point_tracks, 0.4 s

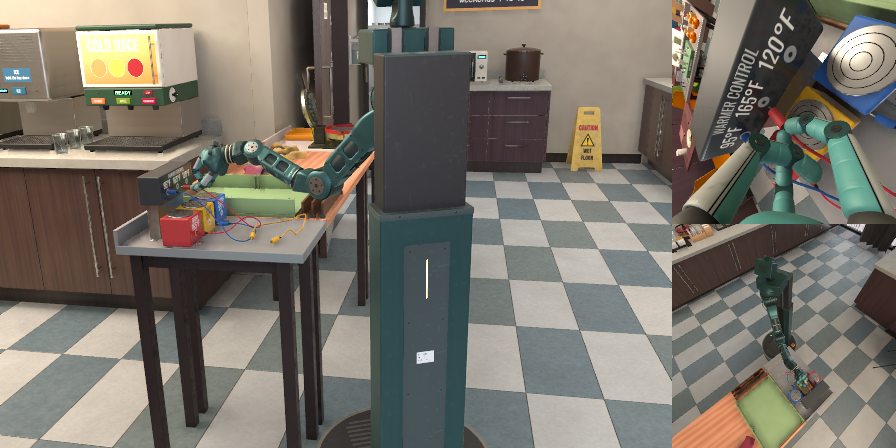R -458 -123 2050, -69 64 33, 70 71 10, 16, tips 0 29 104, 9 5 147, -8 5 147. Base. Camera 645, -2 -95 -30
0: (215.6, 159.3, 2.009)
1: (188.0, 180.5, 2.048)
2: (196.1, 188.5, 2.051)
3: (0.000, 0.029, 0.104)
4: (0.009, 0.005, 0.147)
5: (-0.008, 0.005, 0.147)
base: (0.000, 0.000, 0.000)

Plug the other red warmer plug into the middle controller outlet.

0: (215.3, 158.8, 2.010)
1: (189.3, 181.7, 2.049)
2: (194.0, 186.4, 2.051)
4: (0.002, 0.001, 0.143)
5: (-0.002, 0.002, 0.143)
